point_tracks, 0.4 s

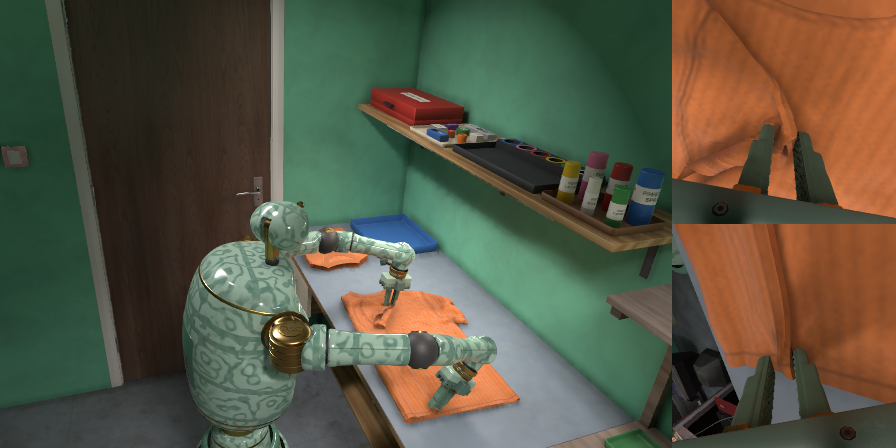R 290 525 1479, -58 80 14, 74 44 52, 19. L 204 300 1941, -20 92 35, 91 4 41, 19. Base. Camera 1107, 5 -91 -42
0: (460.0, 372.4, 1.463)
1: (430.5, 402.2, 1.469)
2: (438.9, 405.6, 1.489)
10: (396.2, 274.1, 1.899)
11: (393.0, 301.7, 1.949)
12: (384.2, 301.9, 1.933)
base: (0.000, 0.000, 0.000)

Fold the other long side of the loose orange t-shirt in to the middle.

0: (459.3, 369.5, 1.458)
1: (430.3, 400.3, 1.467)
2: (442.6, 403.6, 1.493)
10: (397.0, 273.1, 1.899)
11: (396.1, 300.6, 1.952)
12: (384.1, 301.2, 1.931)
